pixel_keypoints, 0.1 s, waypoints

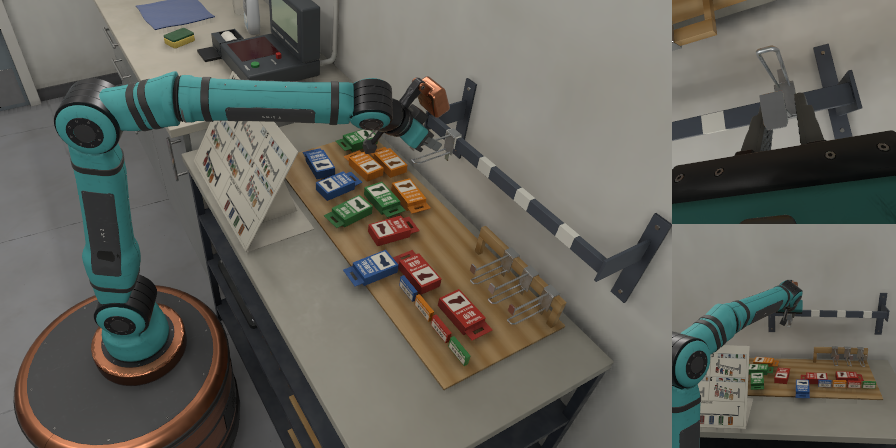R 215 -187 1271, 66 22 72, -48 -62 62, 25. Base. Camera 1031, 3 -73 -69

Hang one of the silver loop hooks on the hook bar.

R563348500600385498587367502 B501499500
